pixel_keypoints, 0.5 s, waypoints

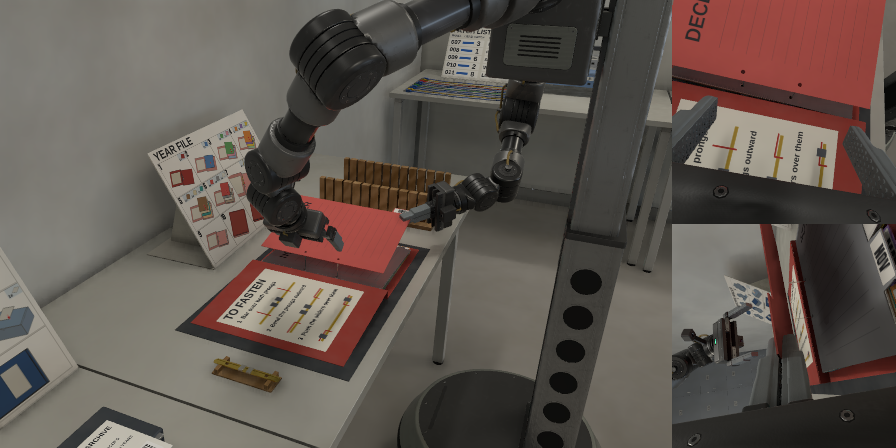R 165 -13 1397, -90 31 -30, 7 79 62, 1. L -49 31 1197, 27 36 89, 92 18 -35, 110. Base. Camera 690, 1 -90 -43

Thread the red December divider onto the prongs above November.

R611468500567487502568493499 L455489500 B500500500
